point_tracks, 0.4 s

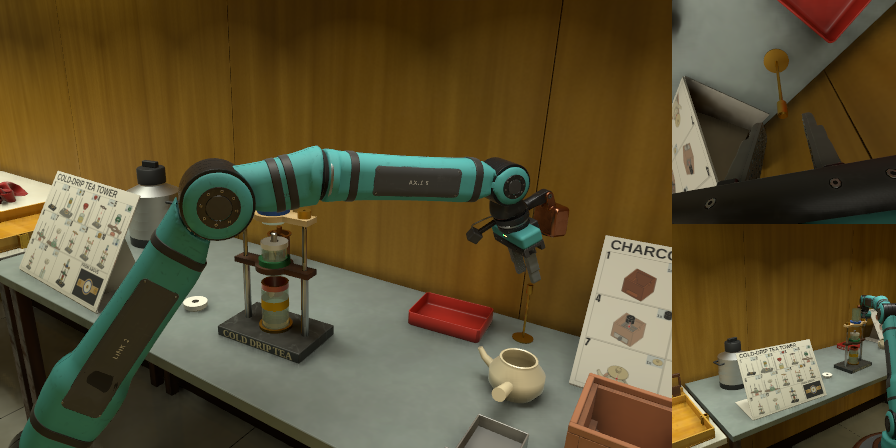R 410 102 1115, 38 83 41, -29 -31 91, 40. Base. Camera 610, 1 -95 -32
0: (513.0, 224.1, 1.067)
1: (535.2, 276.4, 1.088)
2: (517.9, 265.3, 1.142)
base: (0.000, 0.000, 0.000)

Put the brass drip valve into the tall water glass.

0: (517.0, 240.8, 1.082)
1: (538.8, 292.0, 1.104)
2: (521.5, 280.4, 1.158)
